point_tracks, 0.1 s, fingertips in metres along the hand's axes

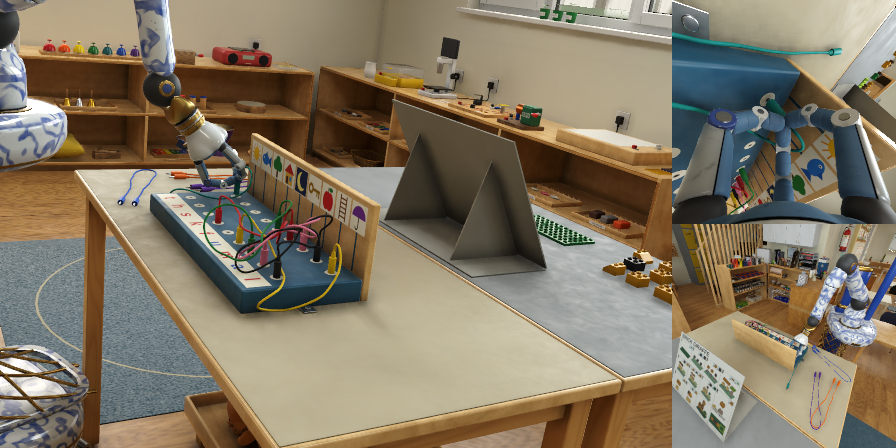R -208 -91 1634, 55 71 44, 78 -63 5, 2, tips 0 -8 130, 9 4 132, -8 3 132. Base. Camera 1244, 12 -95 -30
0: (202.3, 137.4, 1.581)
1: (233.4, 183.4, 1.633)
2: (241.4, 177.0, 1.634)
3 thumb: (0.000, -0.008, 0.130)
4 index: (0.009, 0.004, 0.132)
5 middle: (-0.008, 0.003, 0.132)
base: (0.000, 0.000, 0.000)

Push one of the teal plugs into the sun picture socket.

0: (201.9, 140.3, 1.582)
1: (233.2, 186.0, 1.635)
2: (240.6, 180.1, 1.636)
3 thumb: (0.000, -0.006, 0.129)
4 index: (0.000, 0.000, 0.126)
5 middle: (0.002, -0.001, 0.126)
